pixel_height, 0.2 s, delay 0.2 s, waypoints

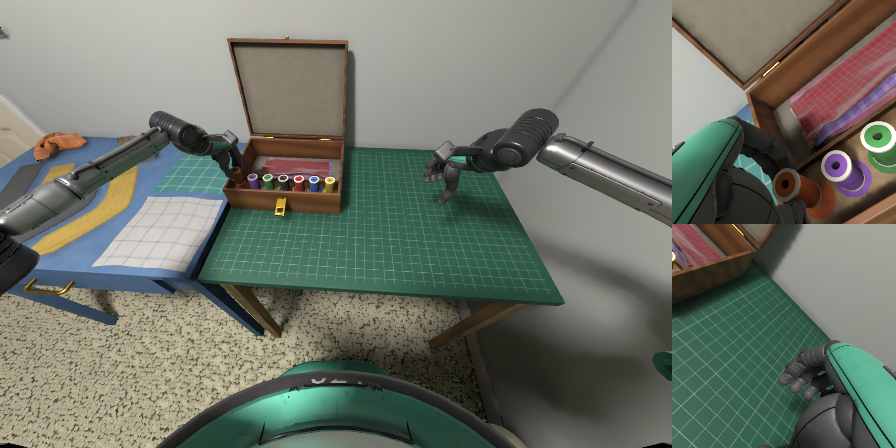R 239 372 395, 0 100 1, -14 -1 99, 60, tips 15 9 124, 21 84 125, 4 85 126, -13 85 122, -28 87 110. L -303 435 534, 0 100 1, -9 1 -100, 21, tips 16 -28 124, 24 -65 126, 6 -62 125, -10 -43 56, -22 -42 51. Base. Head 0 48. Camera 546, 0 79 61, 100 0 0

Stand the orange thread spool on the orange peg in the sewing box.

R435188174500500500499i500500500m500500500r500500500 L234172107500501499486t503479494i498513496m500506498r500500500l501501501 E497500
